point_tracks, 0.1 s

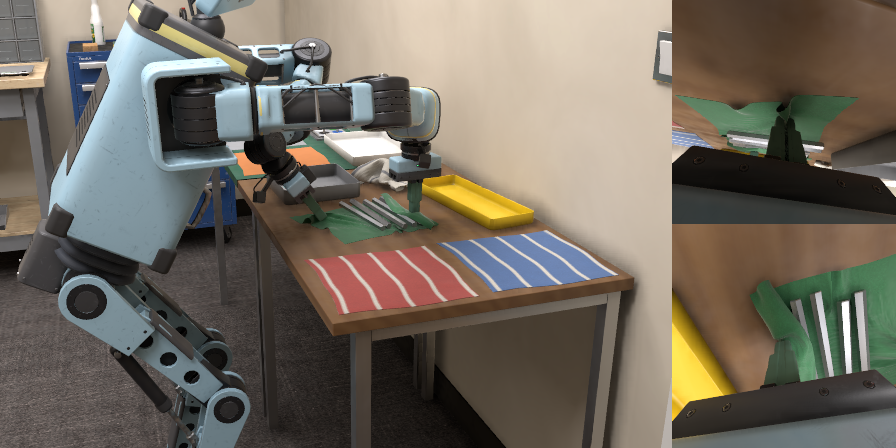R 181 -39 1801, 1 94 34, -93 13 -34, 0. L -37 -23 1784, 56 70 44, -30 -32 90, 2. Base. Camera 1381, -1 -94 -34
0: (414.5, 155.9, 1.761)
1: (417.1, 205.8, 1.804)
2: (409.4, 206.8, 1.797)
10: (288.0, 174.7, 1.732)
11: (317.4, 211.5, 1.794)
12: (320.1, 214.4, 1.774)
base: (0.000, 0.000, 0.000)

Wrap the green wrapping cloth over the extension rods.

0: (414.7, 151.0, 1.756)
1: (420.3, 200.7, 1.803)
2: (406.7, 202.5, 1.791)
10: (288.0, 174.7, 1.732)
11: (317.5, 211.6, 1.793)
12: (319.9, 214.3, 1.775)
